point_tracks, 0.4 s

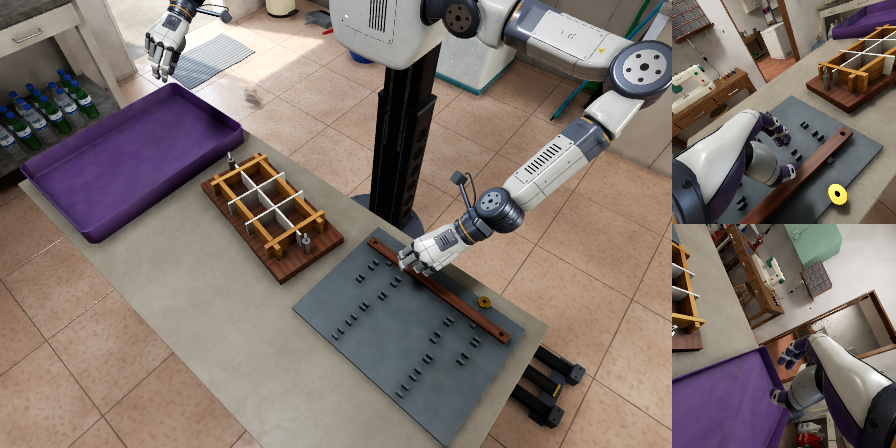R -435 -388 1062, -40 72 57, -12 57 -81, 37, tips 15 21 124, 24 72 125, 6 73 125, -10 40 66, -21 39 60. L 177 78 940, -24 43 87, 87 -31 39, 33, tips 15 -23 124, 24 -71 125, 6 -71 126, -10 -40 66, -22 -39 59. Base. Camera 905, -1 -60 -80
0: (173.7, 25.6, 0.994)
1: (170.4, 68.9, 1.085)
2: (160.3, 75.1, 1.039)
3: (0.015, 0.021, 0.124)
4: (0.024, 0.072, 0.125)
5: (0.006, 0.073, 0.125)
6: (-0.010, 0.040, 0.066)
7: (-0.021, 0.039, 0.060)
10: (436.5, 235.9, 0.836)
11: (421.8, 253.5, 0.951)
12: (403.4, 261.4, 0.930)
13: (0.015, -0.023, 0.124)
14: (0.024, -0.071, 0.125)
15: (0.006, -0.071, 0.126)
16: (-0.010, -0.040, 0.066)
17: (-0.022, -0.039, 0.059)
base: (0.000, 0.000, 0.000)

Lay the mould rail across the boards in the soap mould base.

0: (173.7, 25.6, 0.994)
1: (170.5, 68.9, 1.086)
2: (160.3, 75.1, 1.039)
3: (0.014, 0.021, 0.124)
4: (0.024, 0.073, 0.125)
5: (0.006, 0.072, 0.125)
7: (-0.021, 0.039, 0.059)
10: (463.0, 259.9, 0.835)
11: (441.0, 267.1, 0.954)
12: (426.6, 280.8, 0.931)
15: (0.006, -0.071, 0.125)
17: (-0.021, -0.039, 0.059)
